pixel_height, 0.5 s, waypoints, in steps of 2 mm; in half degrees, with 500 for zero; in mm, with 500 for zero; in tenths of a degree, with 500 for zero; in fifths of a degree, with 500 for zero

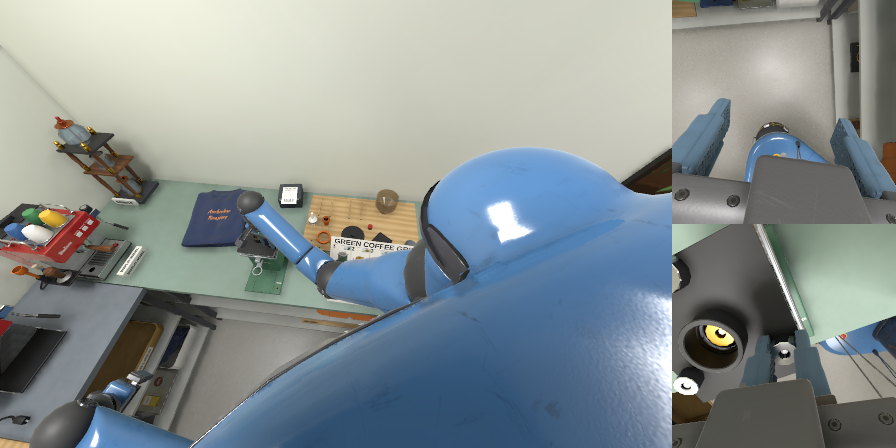R -243 716 415, 0 100 0, 95 0 -32, 21. L -517 710 -38, -32 94 12, 37 1 93, 94. Base. Head -38 55. Camera 1741, 0 82 57, 100 0 0

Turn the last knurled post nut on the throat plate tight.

R269242512500618500491 L128398516 B500500500 E503500
